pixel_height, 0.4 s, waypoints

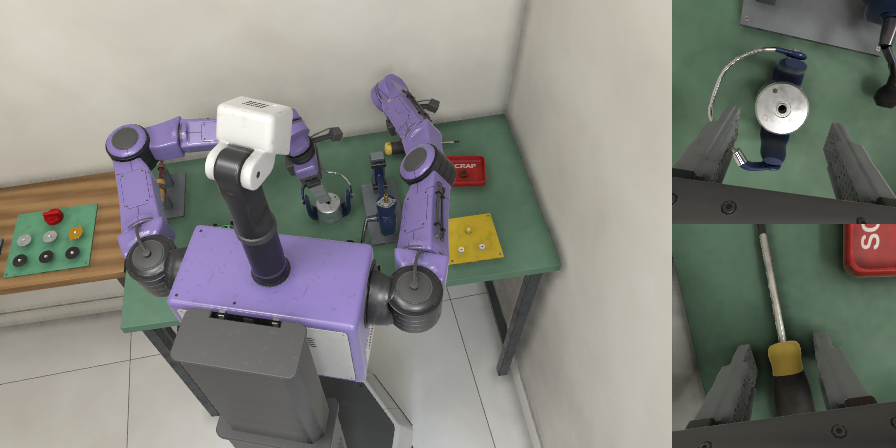R 100 1262 1136, 33 94 4, 10 1 -100, 50. L -145 1159 932, 24 97 3, 13 0 -99, 73. Base. Camera 1281, -8 82 57, 100 9 0

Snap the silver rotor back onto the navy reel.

R419127092499500500500 L326199057500501501500 B500500500
